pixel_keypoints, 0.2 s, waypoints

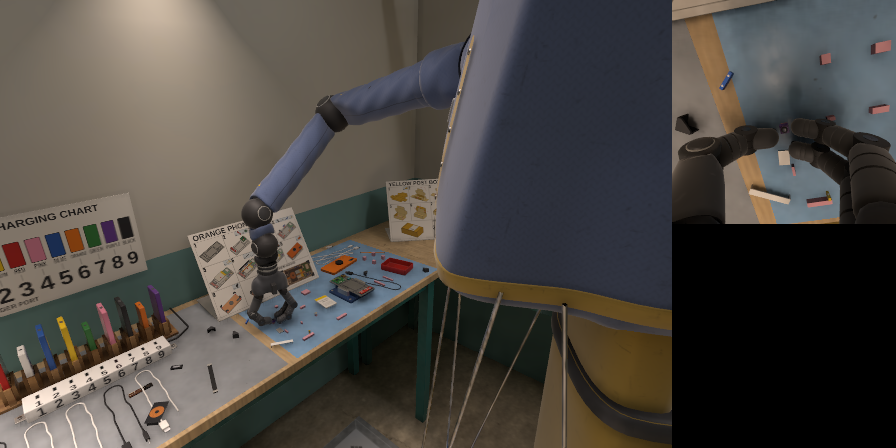R -197 309 1150, 5 94 33, 87 -20 44, 12, tips 0 -18 159, 15 17 160, -15 17 160. Base. Camera 676, -5 -94 -33

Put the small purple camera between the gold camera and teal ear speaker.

R434593500434644502441642498t500505500i500495500m500495500 B500500500
